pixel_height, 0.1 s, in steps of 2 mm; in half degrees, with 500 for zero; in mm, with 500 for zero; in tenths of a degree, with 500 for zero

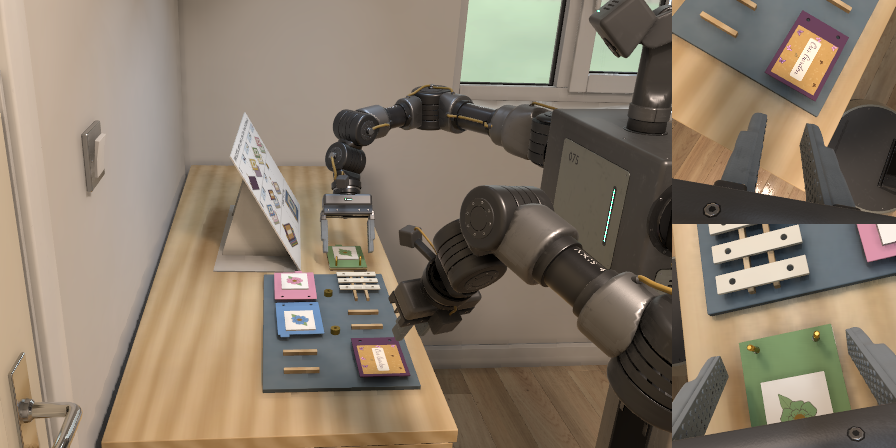R 52 618 1411, 6 83 -56, -99 0 -10, 92. L 130 507 867, -23 82 52, 91 -1 40, 28. Base. Camera 1483, 1 37 93, 100 -4 0

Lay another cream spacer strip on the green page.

R349240444501500500500 L410328488500500500500 B500500500
